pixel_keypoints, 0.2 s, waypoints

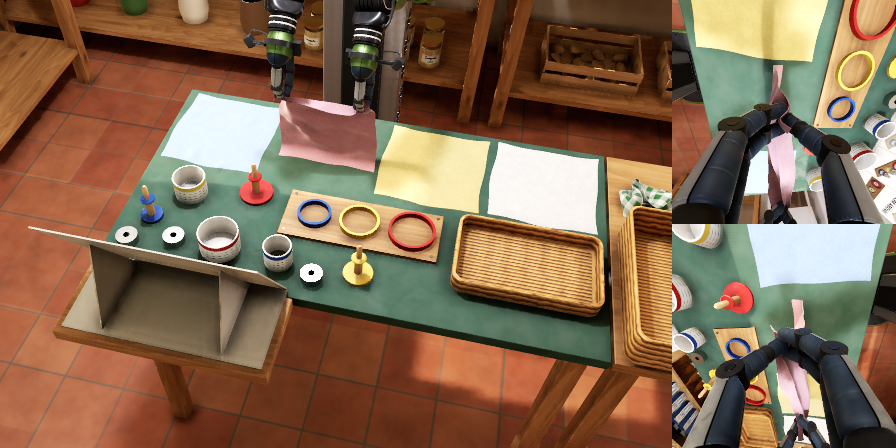R -125 -299 1544, -4 73 68, 22 -66 72, 0, tips 0 -4 144, 12 2 145, -12 4 146. L 57 -268 1534, -4 73 68, -22 66 -72, 0, tips 0 4 145, 12 -4 146, -12 -3 146. Base. Camera 1187, 1 -65 -76

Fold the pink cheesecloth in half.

R443212482442289483445282483t500531478i500477486m500476486 L527236481523312482525304482t500468477i500526484m500526484 B500500500
